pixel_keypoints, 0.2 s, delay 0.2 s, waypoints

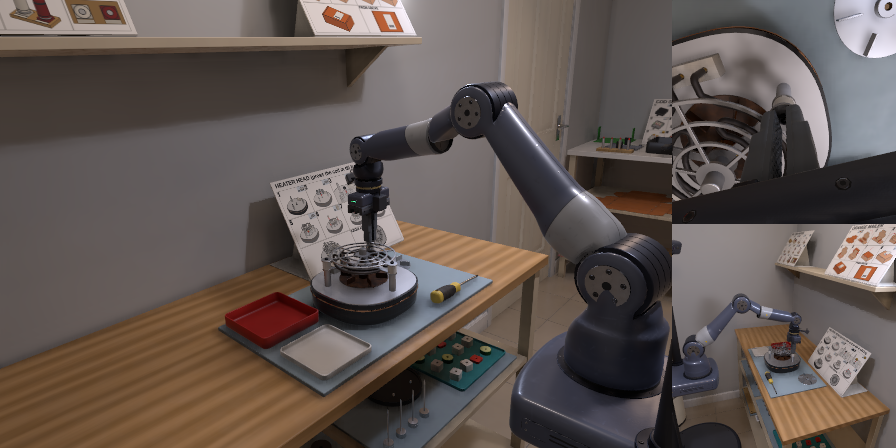R 87 31 1230, 5 94 33, 68 -27 68, 7. Base. Camera 571, -5 -95 -31

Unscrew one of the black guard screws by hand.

R531449500534519500532515500 B500500500
